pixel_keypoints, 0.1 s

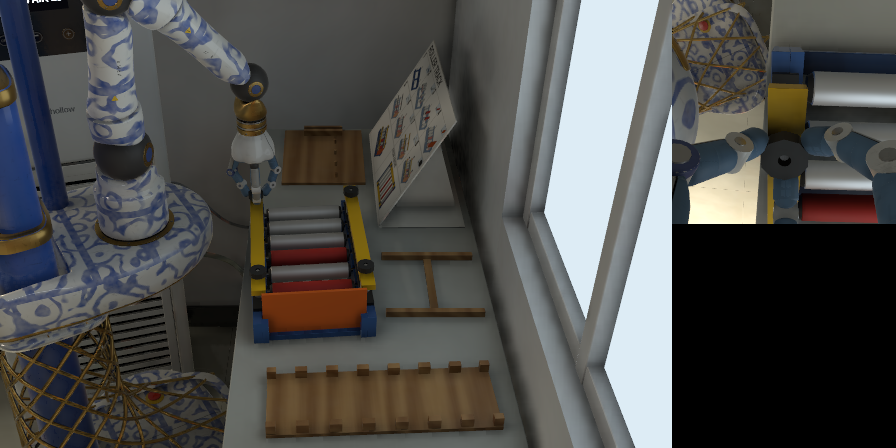R -168 -65 1767, -1 83 56, 92 22 -32, 26, tips 0 -20 146, 19 11 145, -17 12 146. Base. Camera 1071, 0 -82 -57

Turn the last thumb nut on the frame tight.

R415377500415448502423457499t500505498i491495496m508491495 B500500500
